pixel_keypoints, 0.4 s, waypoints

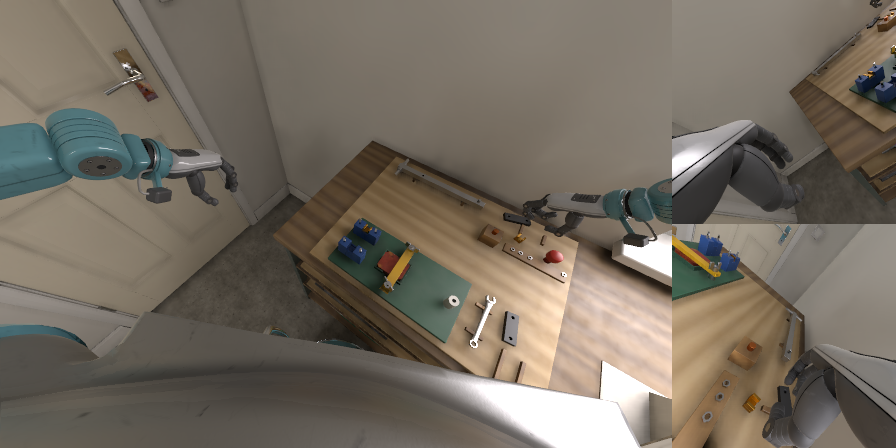R 540 1 603, -1 53 85, -63 -66 41, 18, tips 17 24 107, 17 70 108, 6 44 74. L -257 -70 505, 0 53 85, -49 74 -46, 33, tips 15 -23 124, 23 -70 126, 7 -71 126. Base. Camera 589, 0 -53 -85

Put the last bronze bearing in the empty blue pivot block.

R713487593687530575672514580t500500500i500500500m500500500 L357388501378462504393442497t500500500i500500500m500500500 B500500500
